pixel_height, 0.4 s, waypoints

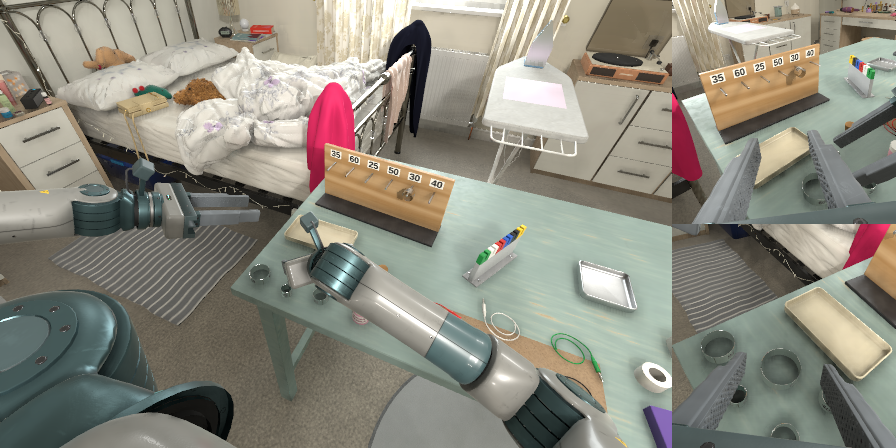R -60 545 477, -28 68 68, 92 -1 39, 82. L -181 431 520, 80 36 48, 54 -6 -84, 52. Camera 640, 1 67 74, 100 -2 0

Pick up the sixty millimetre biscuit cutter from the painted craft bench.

R300266021500500500500 L246207211500501499500
